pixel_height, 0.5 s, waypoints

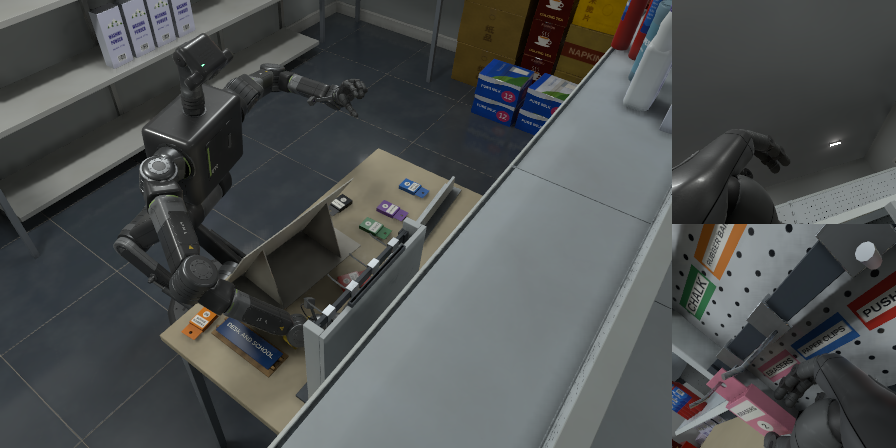R 103 1195 871, 61 8 79, 79 -3 -61, 34, tips 15 23 124, 24 71 125, 6 71 125, -10 41 66, -21 39 59. L 67 938 1453, 37 4 -93, -8 100 2, 63, tips 15 -8 124, 24 -86 126, 6 -86 125, -10 -41 66, -22 -39 60. Base. Camera 1279, 0 71 70, 100 0 0

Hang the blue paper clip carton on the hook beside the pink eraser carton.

R325299101473486491501t500500500i500500500m500500500r500500500l500500500 L368114296519468543501t500501500i500500500m500500500r500500500l500500500
